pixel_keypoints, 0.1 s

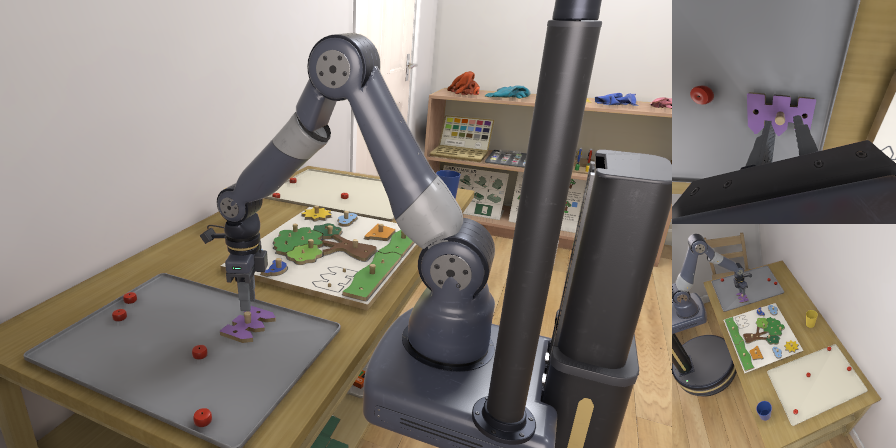R -187 162 1062, 0 92 39, 9 -39 92, 29. Base. Camera 1449, 1 -92 -39

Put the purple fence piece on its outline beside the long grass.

R406542496408628497413609497 B500500500
